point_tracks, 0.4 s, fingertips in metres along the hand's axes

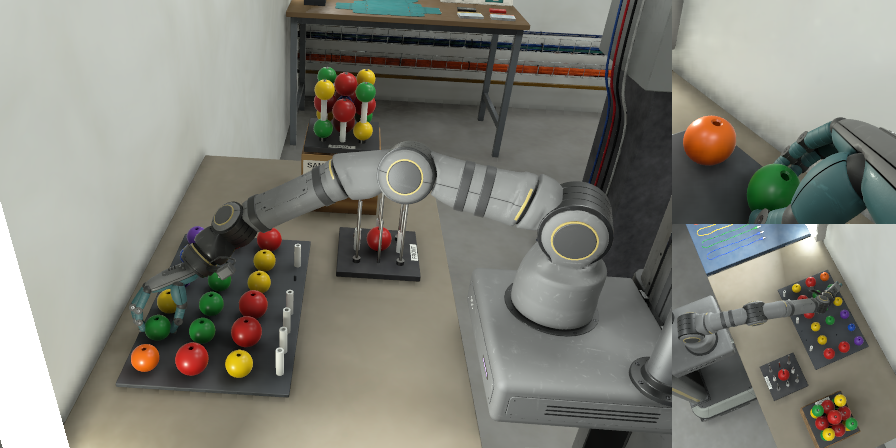R -303 173 1051, -16 98 15, -96 -12 -24, 37, tips 13 15 104, 18 64 105, 3 65 105. Base. Camera 747, 4 -85 -53
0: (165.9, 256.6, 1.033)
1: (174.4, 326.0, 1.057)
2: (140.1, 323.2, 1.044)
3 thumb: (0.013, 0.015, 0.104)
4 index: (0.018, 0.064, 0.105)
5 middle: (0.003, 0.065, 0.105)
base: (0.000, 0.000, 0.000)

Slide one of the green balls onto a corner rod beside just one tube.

0: (164.2, 237.8, 1.013)
1: (168.2, 308.5, 1.037)
2: (142.4, 306.1, 1.027)
3 thumb: (0.014, 0.032, 0.101)
4 index: (0.017, 0.053, 0.103)
5 middle: (0.004, 0.058, 0.103)
